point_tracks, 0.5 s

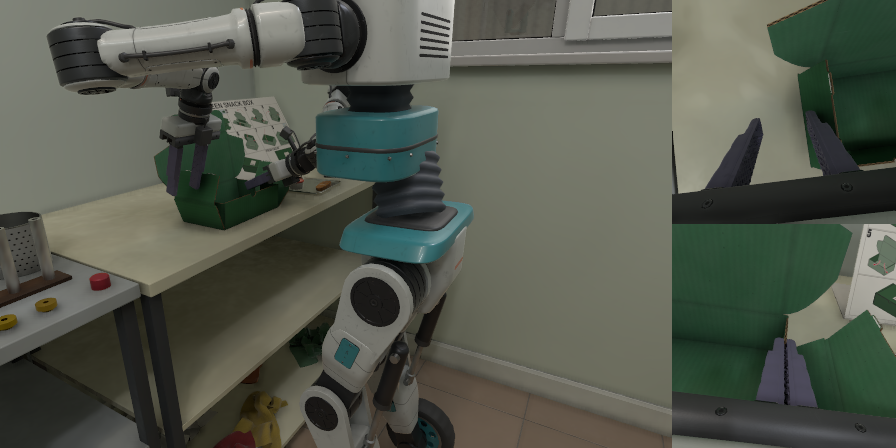R -243 -114 1257, -78 25 57, 50 -29 81, 2. L -352 -88 1013, -29 83 47, 49 -29 82, 56. Base. Camera 1143, -1 -94 -33
0: (280.0, 170.0, 1.188)
1: (247.8, 184.2, 1.248)
2: (252.9, 182.5, 1.266)
10: (189.7, 136.9, 0.957)
11: (195.2, 181.5, 1.045)
12: (169.5, 188.7, 0.982)
base: (0.000, 0.000, 0.000)

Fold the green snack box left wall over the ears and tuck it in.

0: (281.6, 173.3, 1.190)
1: (249.4, 188.5, 1.248)
2: (254.8, 186.6, 1.268)
10: (222.8, 164.8, 1.002)
11: (214.4, 195.6, 1.100)
12: (191.3, 203.6, 1.038)
base: (0.000, 0.000, -0.001)
